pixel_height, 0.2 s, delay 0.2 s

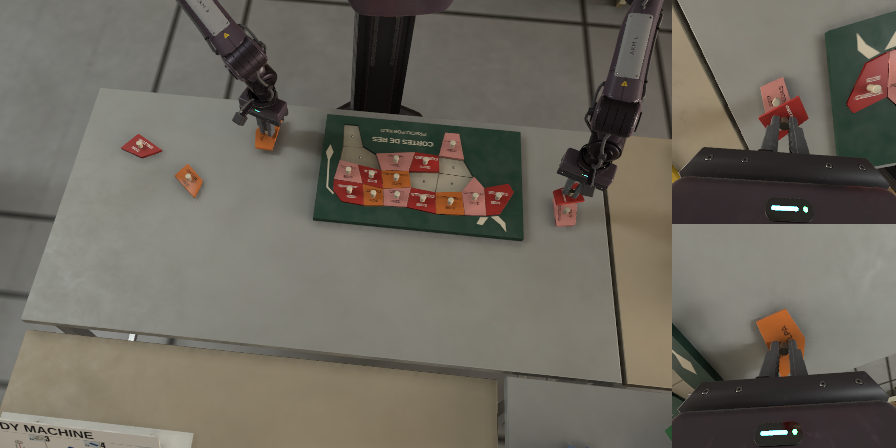R -165 1309 916, 0 100 0, -89 1 46, 12. L 565 1261 713, 0 100 0, -90 0 43, 12. Base. Camera 1345, 1 90 44, 100 -1 0

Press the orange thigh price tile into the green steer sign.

R282124072500535501488 L570190085500500500488 B500500500
